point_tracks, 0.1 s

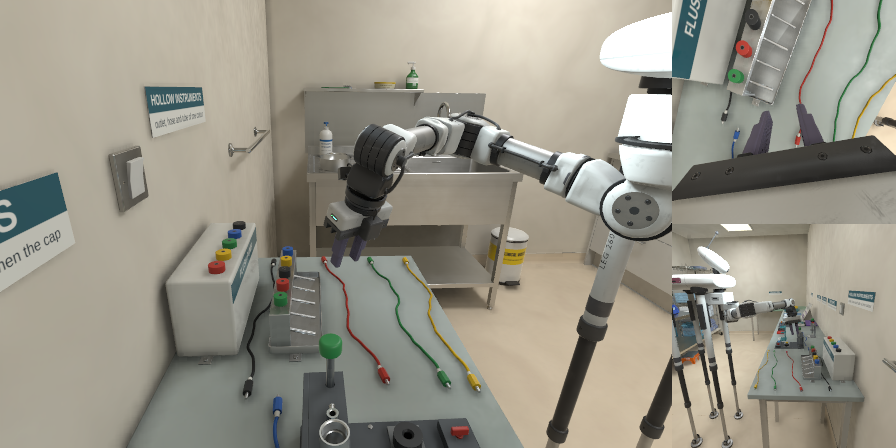R 19 62 693, -22 79 58, 80 -20 57, 35. Base. Camera 1325, 1 -94 -35
0: (361.3, 204.0, 0.624)
1: (333.3, 259.3, 0.678)
2: (356.1, 252.0, 0.709)
base: (0.000, 0.000, 0.000)

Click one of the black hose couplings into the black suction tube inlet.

0: (345.4, 212.0, 0.621)
1: (321.7, 269.2, 0.673)
2: (348.8, 262.9, 0.700)
